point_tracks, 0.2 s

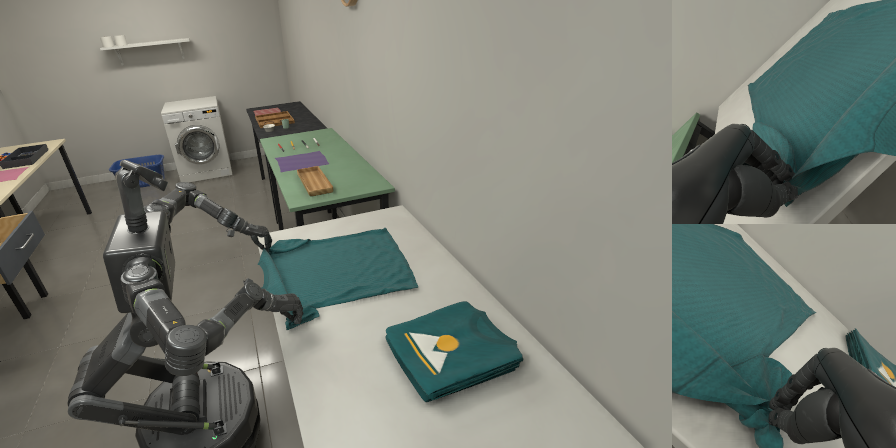R -148 332 1425, 25 79 56, 86 -45 25, 0, tips 16 38 125, 22 51 126, 8 49 126, -11 42 119, -28 49 109. L -320 113 1827, 28 82 50, -96 28 7, 0, tips 15 -41 125, 22 -51 126, 4 -49 126, -12 -47 122, -28 -49 109. Base. Camera 1817, -7 -86 -50
0: (282.6, 292.6, 1.358)
1: (291.0, 317.4, 1.422)
2: (295.9, 314.5, 1.427)
3: (0.016, 0.038, 0.125)
4: (0.022, 0.051, 0.126)
5: (0.008, 0.049, 0.126)
6: (-0.011, 0.042, 0.119)
7: (-0.028, 0.049, 0.109)
10: (255.2, 226.2, 1.767)
11: (263.0, 248.3, 1.827)
12: (267.2, 247.1, 1.826)
13: (0.015, -0.041, 0.125)
14: (0.022, -0.051, 0.126)
15: (0.004, -0.049, 0.126)
16: (-0.012, -0.047, 0.122)
17: (-0.028, -0.049, 0.109)
base: (0.000, 0.000, 0.000)

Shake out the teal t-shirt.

0: (282.5, 293.5, 1.359)
1: (290.9, 318.1, 1.424)
2: (295.8, 315.3, 1.429)
3: (0.020, 0.079, 0.102)
4: (0.018, 0.027, 0.114)
5: (0.005, 0.037, 0.119)
10: (255.2, 227.1, 1.770)
11: (263.0, 249.2, 1.830)
12: (267.1, 248.0, 1.828)
13: (0.020, -0.080, 0.102)
14: (0.018, -0.027, 0.114)
15: (0.005, -0.037, 0.119)
17: (-0.027, -0.050, 0.109)
